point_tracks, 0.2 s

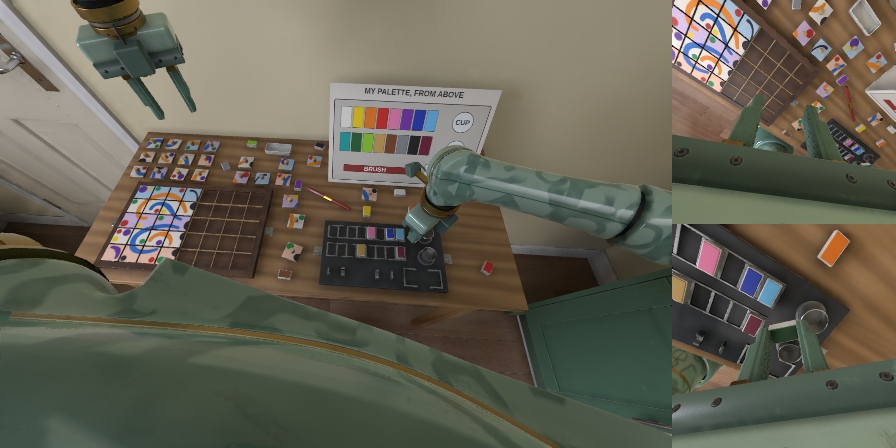R 190 19 569, 1 47 88, 77 -57 29, 29. L -284 -205 432, 0 48 88, 93 -33 18, 44. Base. Camera 583, 0 -47 -88
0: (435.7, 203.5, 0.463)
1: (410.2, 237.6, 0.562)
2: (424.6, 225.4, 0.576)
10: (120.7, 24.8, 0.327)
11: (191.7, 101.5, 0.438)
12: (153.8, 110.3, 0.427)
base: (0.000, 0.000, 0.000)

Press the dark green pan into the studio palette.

0: (401.1, 207.1, 0.459)
1: (386.7, 237.8, 0.561)
2: (390.8, 231.1, 0.569)
10: (120.4, 24.8, 0.327)
11: (191.6, 101.4, 0.438)
12: (153.7, 110.3, 0.427)
